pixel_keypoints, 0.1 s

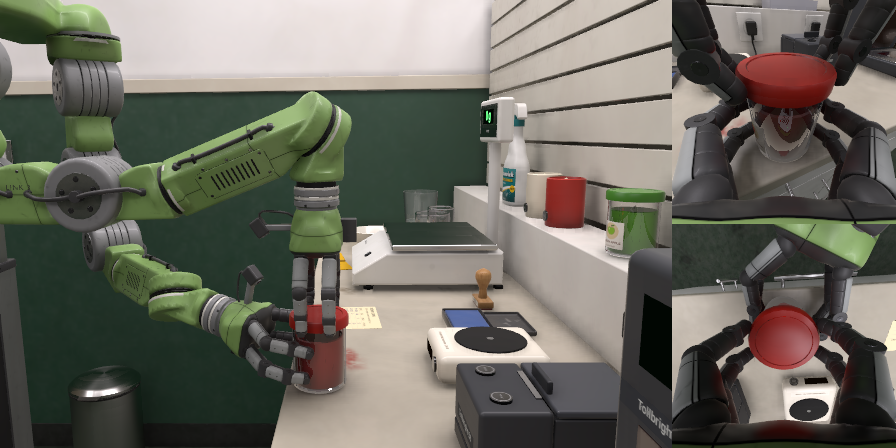R -24 125 765, 1 99 17, 6 -17 98, 70, tips 18 -43 147, 18 43 147, -18 44 147, -18 -45 146. L -27 180 776, 89 26 -38, -42 15 -90, 66, tips 18 41 146, 18 -40 147, -18 -41 146, -18 41 146. Camera 342, -1 -99 -16

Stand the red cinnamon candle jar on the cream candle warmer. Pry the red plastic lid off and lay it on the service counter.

R479504489480646513484617487t500531492i500454486m500454486r500545487 L409649500467705509491679492t500466490i500549482m500549482r500451482
